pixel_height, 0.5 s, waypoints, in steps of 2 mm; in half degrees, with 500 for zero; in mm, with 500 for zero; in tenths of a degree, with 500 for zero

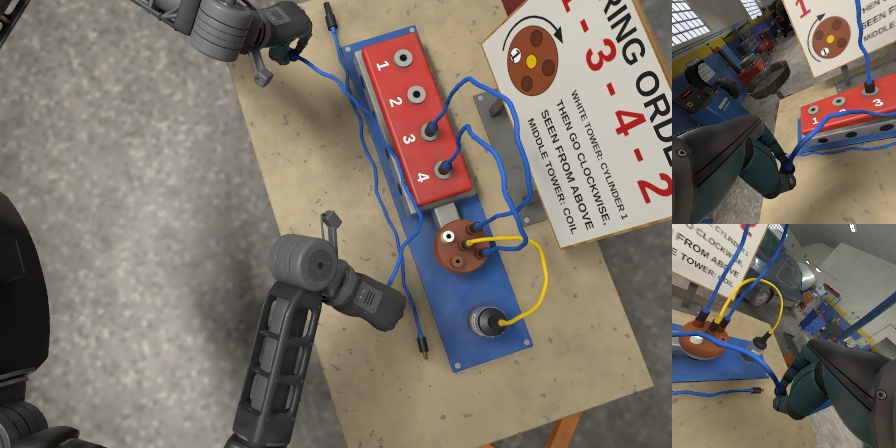R 80 906 -6, 10 98 -19, 91 -17 -38, 4, tips 15 33 124, 17 59 125, 7 45 64, -10 42 56. L -72 901 441, -1 100 0, -73 -1 -68, 8, tips 15 -30 124, 16 -60 125, 7 -45 63, -10 -44 55. Base. Camera 1956, 0 99 15, 100 0 0

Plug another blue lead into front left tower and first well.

R361266534533527492496t504527488i504474488m500500500r500500500 L295075535466482481492t503474490i505525489m500500500r500501500 B500500500
